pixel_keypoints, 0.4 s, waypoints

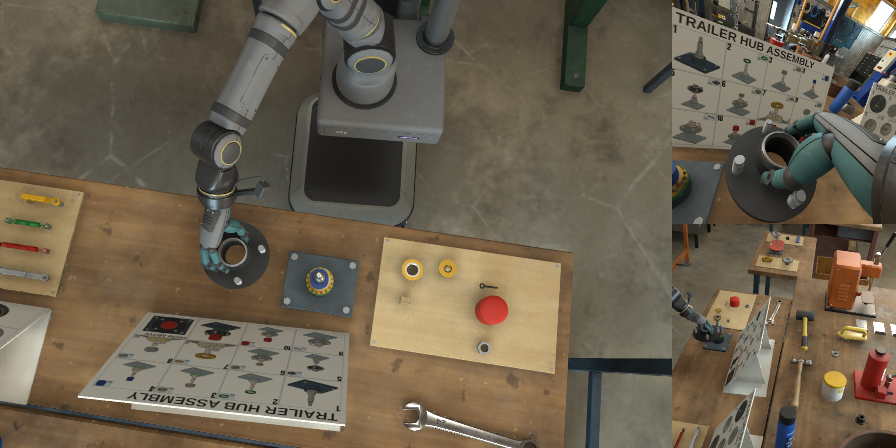R -182 49 1004, 31 45 84, -59 78 -20, 51, tips 12 11 105, 19 75 107, 5 74 106. Base. Camera 1172, 1 -23 -97

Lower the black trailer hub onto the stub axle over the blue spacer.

R449536465484538472478585472t503530492i500493501m500478494 B500500500
